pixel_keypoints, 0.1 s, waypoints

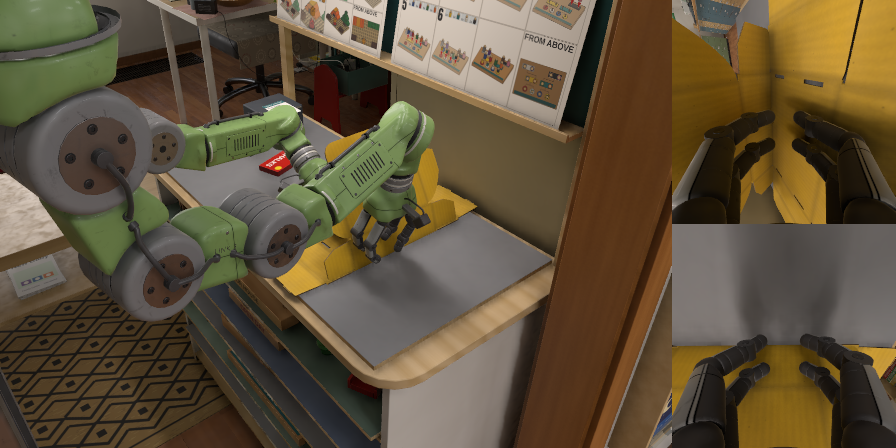R 84 39 1116, -9 73 67, -79 36 -50, 36, tips 19 -26 147, 18 26 146, -18 26 147, -18 -25 146. L 27 0 1200, 55 80 -24, -30 45 84, 19, tips 18 18 146, 18 -18 146, -18 -18 146, -18 18 147. Base. Camera 718, -2 -83 -56

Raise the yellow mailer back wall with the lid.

R546451516550522507531537510t500500500i500500500m500500499r500499500 L480436504508514504515498500t500501500i500500500m500500500r500524502 B500500500
